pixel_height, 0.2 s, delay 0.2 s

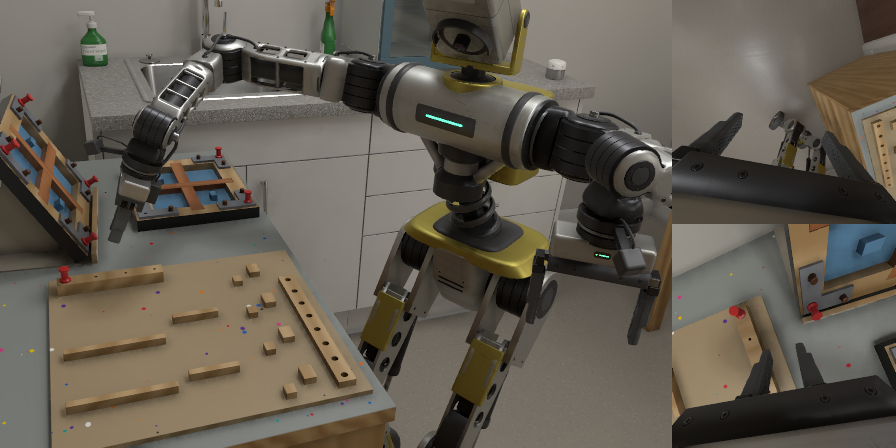R -364 581 1098, -37 92 -8, -21 0 98, 33. L 329 467 700, 0 100 0, -96 0 30, 110. Base. Camera 671, 2 45 89, 100 -6 0

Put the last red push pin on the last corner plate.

R073246091499486503500 L581321204 B500500500
